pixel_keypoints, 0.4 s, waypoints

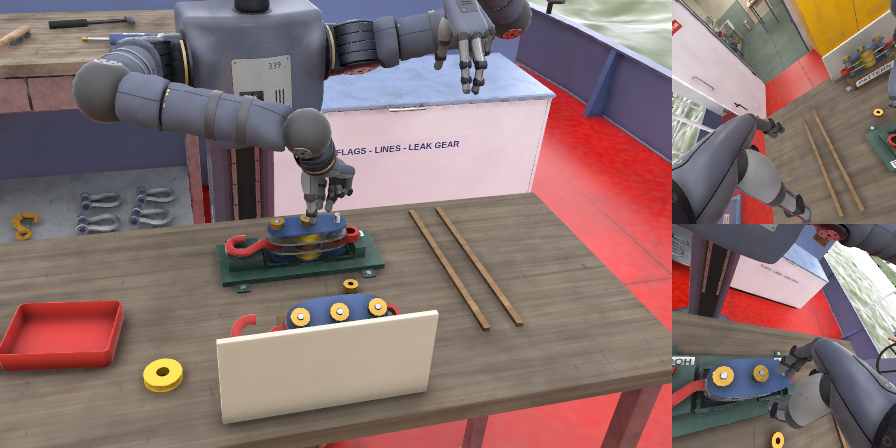R -30 -24 1175, -5 84 53, 35 -49 80, 36, tips 15 21 124, 24 72 126, 6 72 125, -10 40 66, -21 39 59. L 210 -265 1178, -4 84 54, -35 -52 78, 96, tips 15 12 123, 23 -106 124, 6 -106 125, -10 -40 66, -21 -39 60. Base. Camera 734, 4 -84 -54

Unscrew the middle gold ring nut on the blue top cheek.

R473380517456476525486465510t500499500i500501500r500500500l500500500 L626174500601261500633294500t500500500i500500500m500500500r500500500l500500500 B500500500
